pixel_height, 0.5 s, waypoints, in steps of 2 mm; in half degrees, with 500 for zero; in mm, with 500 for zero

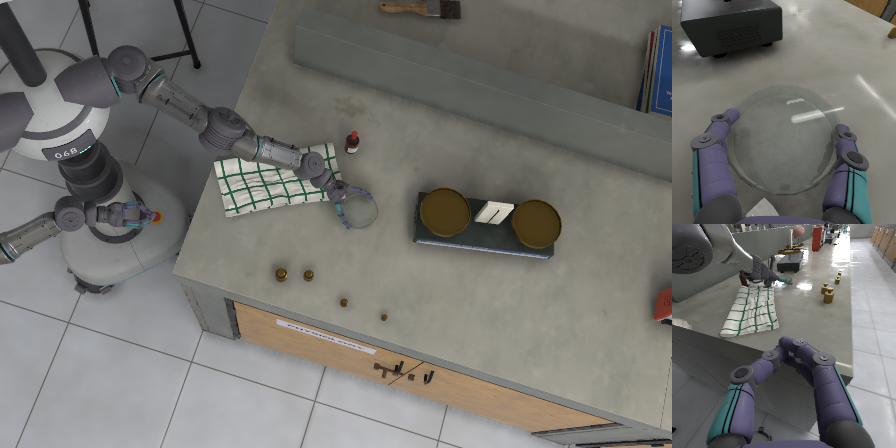R -273 1657 531, 94 31 11, 11 -1 -99, 0, tips 0 -2 96, 8 1 97, -8 2 96. L 208 1759 592, 74 50 -45, -55 8 -83, 81, tips 0 48 97, 8 -41 98, -8 -48 97. Camera 2622, 8 95 30, 100 -9 0

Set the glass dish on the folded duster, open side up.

R149214482t500504498i500496498m500497499 L347199451500510501477t500483503i500511502m500513504
